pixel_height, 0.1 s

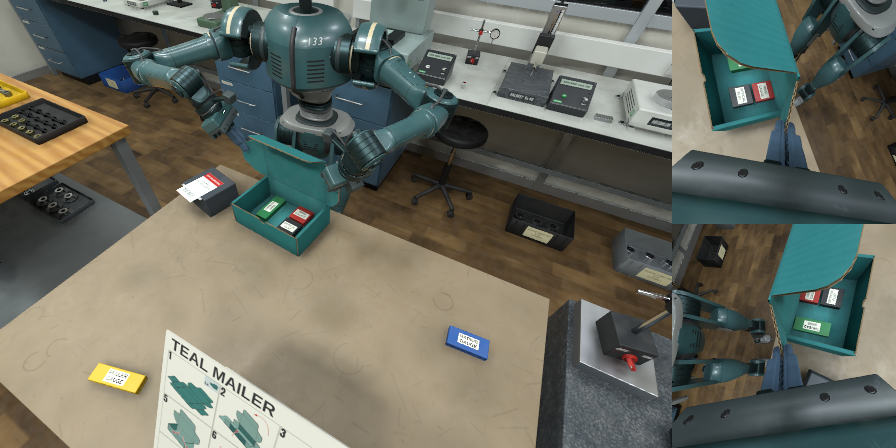R -247 531 788, 54 84 -3, -10 2 -99, 2. L 17 530 617, -25 85 47, 86 -3 50, 2. Base. Camera 719, 2 74 68, 100 -3 0

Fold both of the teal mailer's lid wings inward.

R243148188499466500498 L329187190501535501498 B500500500
